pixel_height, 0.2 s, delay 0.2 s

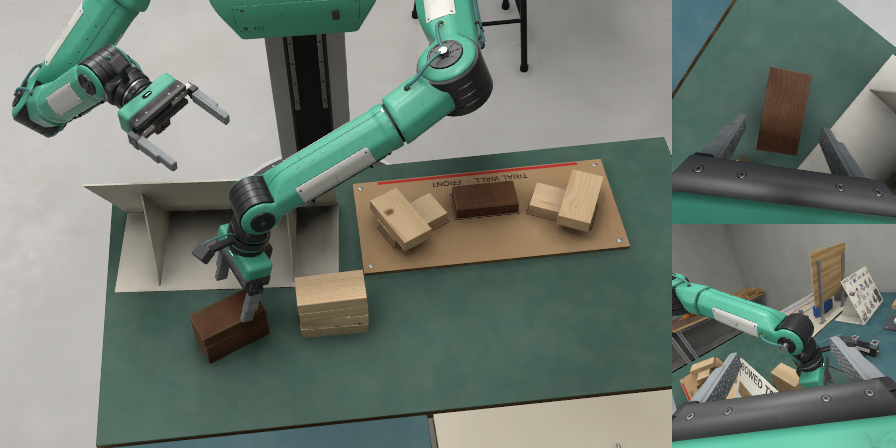R -283 1147 1075, 76 14 -63, -64 4 -77, 110. L -247 1395 944, -28 95 -16, -50 0 87, 89. Base. Camera 1516, -4 79 61, 100 5 0

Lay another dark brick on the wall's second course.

R195138370500500500500 L233294118500501500500 B500500500
